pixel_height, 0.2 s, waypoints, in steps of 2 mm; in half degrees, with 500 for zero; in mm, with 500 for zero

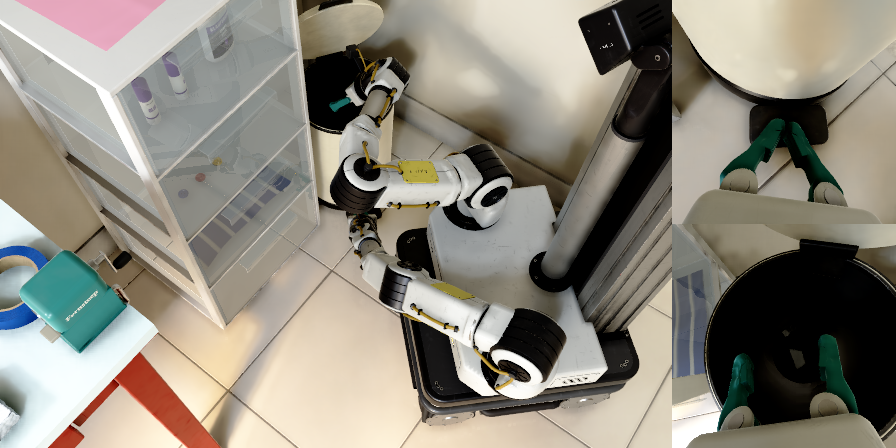R -17 1195 1062, -50 76 42, 65 0 76, 72. L 13 1530 929, -4 66 75, 100 0 5, 0. Camera 1559, -3 86 51, 100 4 0

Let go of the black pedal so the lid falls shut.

R354092184500500499501 L360216012499500500500
